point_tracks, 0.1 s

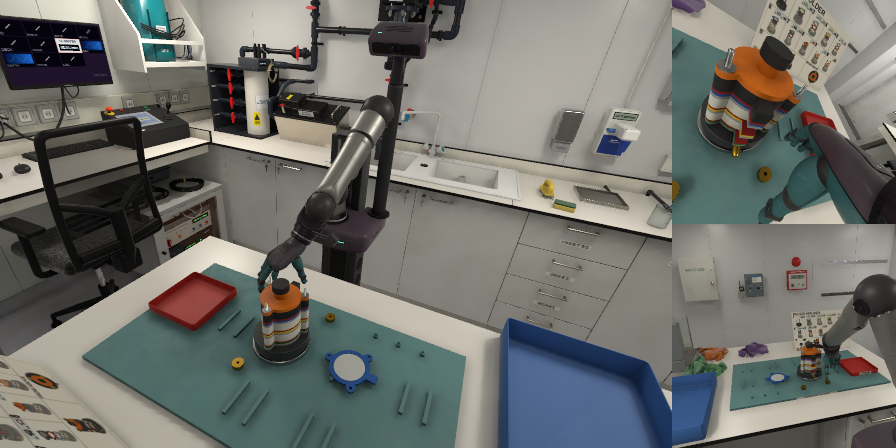R -138 170 882, -6 88 47, -82 23 -53, 96, tips 15 -12 123, 21 105 125, 4 104 125, -13 100 122, -29 100 105. Base. Camera 661, 6 -88 -47
0: (283.5, 248.7, 0.825)
1: (302.8, 279.1, 0.913)
2: (264.2, 293.4, 0.851)
3: (0.015, -0.012, 0.123)
4: (0.021, 0.105, 0.125)
5: (0.004, 0.104, 0.125)
6: (-0.013, 0.100, 0.122)
7: (-0.029, 0.100, 0.105)
base: (0.000, 0.000, 0.000)

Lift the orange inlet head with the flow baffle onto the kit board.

0: (283.4, 247.2, 0.823)
1: (302.8, 277.9, 0.910)
2: (264.1, 292.1, 0.849)
4: (0.021, 0.106, 0.124)
5: (0.004, 0.106, 0.125)
6: (-0.012, 0.107, 0.121)
7: (-0.028, 0.104, 0.103)
